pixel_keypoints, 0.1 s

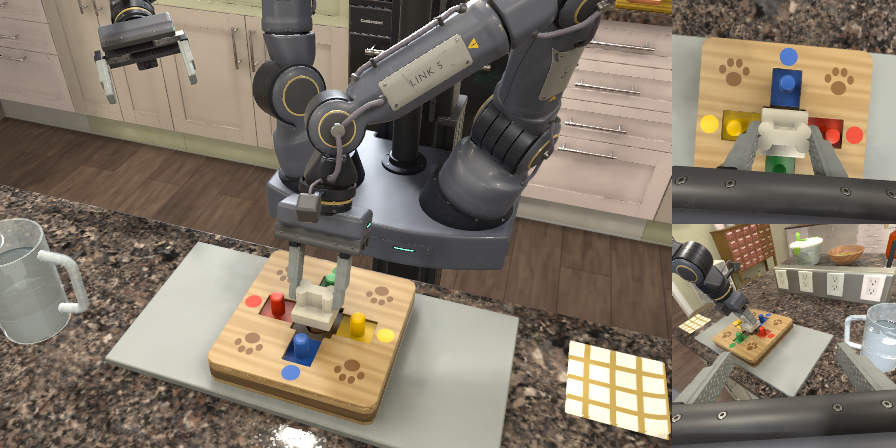R -275 -208 902, 33 82 -47, -94 28 -18, 110. L -25 90 785, -10 93 34, -94 -20 26, 49. Camera 662, -1 -78 -63

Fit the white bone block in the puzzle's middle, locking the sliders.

R302210500359275500272306500 L489476504460597502501613505
